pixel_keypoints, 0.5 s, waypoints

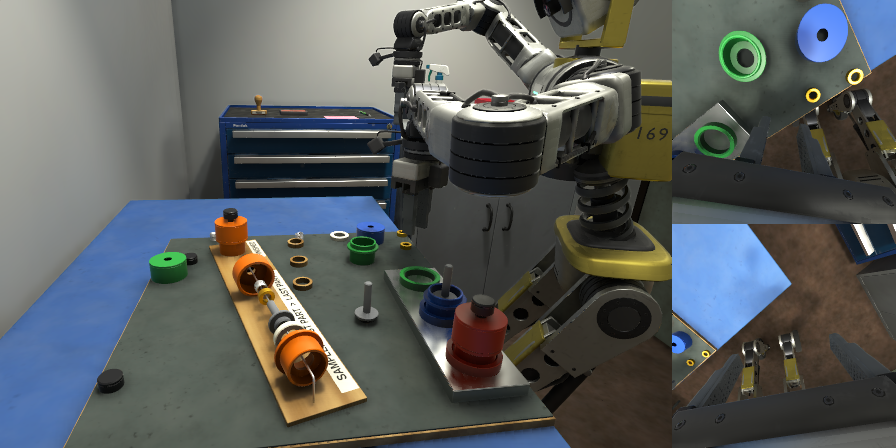R 166 -267 1073, -3 93 35, 31 -33 89, 110. L 142 0 768, -3 94 35, 64 -25 72, 35. Base. Camera 1170, 3 -93 -35

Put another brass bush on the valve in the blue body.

R569263500560343500569335500 L570414657573493646558504653 B500500500
